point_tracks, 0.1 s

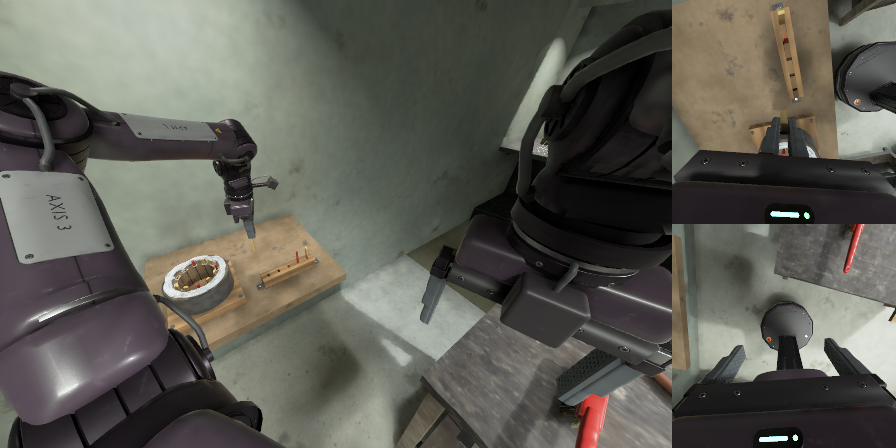R 152 118 221, 0 82 57, 79 34 -50, 110. L -252 25 666, 1 82 57, 27 55 -79, 10. Base. Camera 600, 0 -82 -57
0: (558.4, 250.7, 0.153)
1: (424.0, 307.2, 0.253)
2: (577.6, 389.4, 0.188)
10: (240.2, 195.5, 0.597)
11: (250.2, 234.4, 0.654)
12: (250.5, 228.5, 0.678)
base: (0.000, 0.000, 0.000)

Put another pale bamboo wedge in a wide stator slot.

0: (559.6, 251.0, 0.152)
1: (424.5, 307.2, 0.253)
2: (578.2, 389.5, 0.188)
10: (222.7, 197.6, 0.588)
11: (233.6, 235.9, 0.649)
12: (235.2, 231.7, 0.665)
